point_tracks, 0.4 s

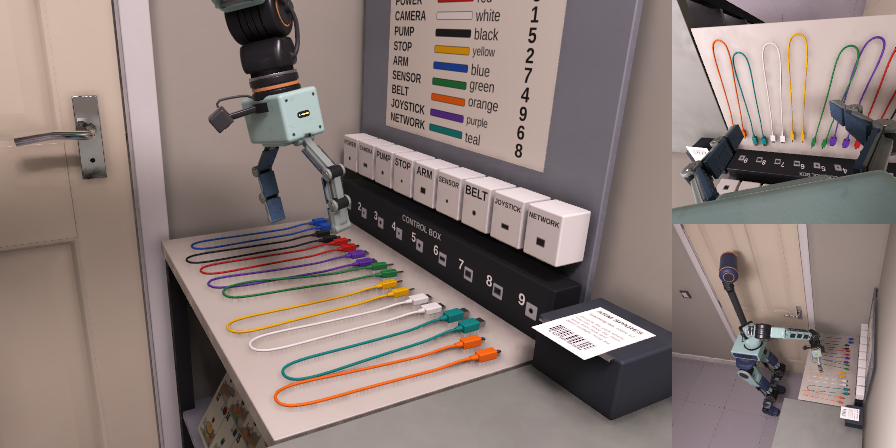R -40 2 792, 20 94 27, -63 -9 77, 138. Base. Camera 405, 1 -94 -33
0: (286.7, 139.1, 0.759)
1: (342.7, 230.2, 0.731)
2: (274.8, 219.4, 0.853)
base: (0.000, 0.000, 0.000)

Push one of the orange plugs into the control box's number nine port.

0: (311.4, 149.2, 0.708)
1: (377.9, 245.1, 0.697)
2: (305.5, 221.4, 0.820)
